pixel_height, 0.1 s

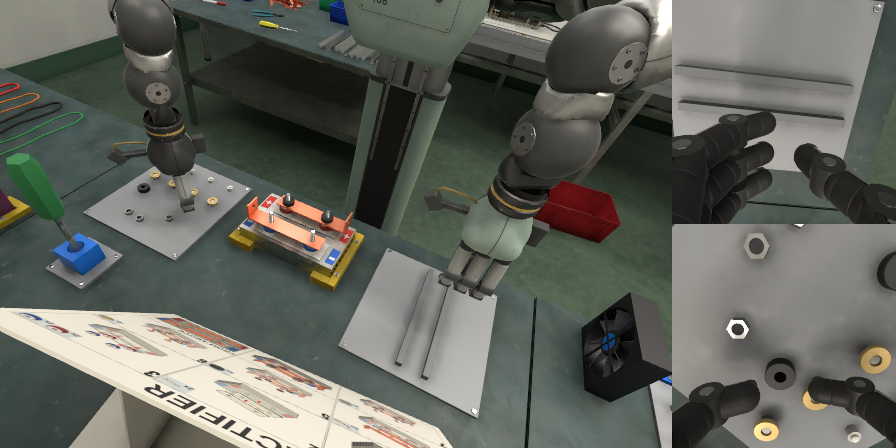R -243 491 510, 0 100 0, -48 0 88, 30, tips 0 -24 129, 23 102 129, 0 23 131, -23 103 129. L 240 398 303, -1 100 1, 40 0 92, 13, tips 0 16 145, 23 -15 146, 0 -15 147, -23 -15 147. Base. Camera 517, 9 72 69, 99 -12 0

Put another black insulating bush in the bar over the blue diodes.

R184197026500500500501t500500500i500500500m500500500r500500500 L461272119500500500501t500501500i500500500m500500500r500500500 B500500500
